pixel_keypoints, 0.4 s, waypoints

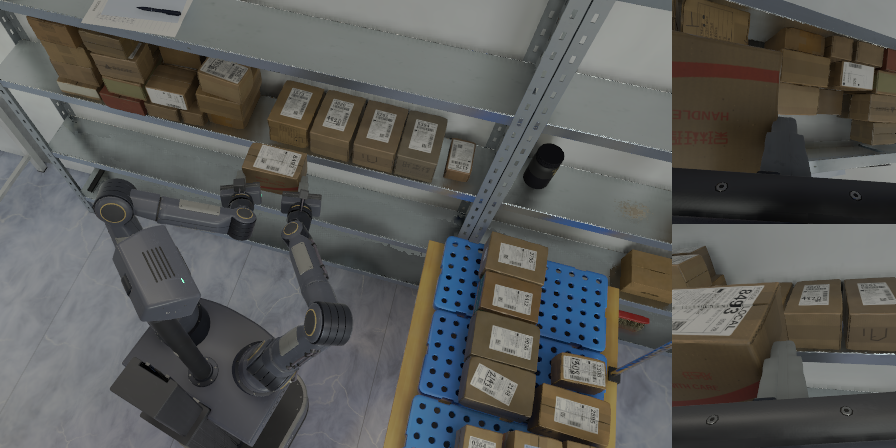R -93 -127 1584, 5 -73 68, 100 9 3, 0. L -281 -144 1585, -14 -65 75, -99 11 -10, 0. Base. Camera 2583, 2 -48 -87

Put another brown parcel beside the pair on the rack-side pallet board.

R461478499459433498469435499 L406464498402427498412426498 B494440500
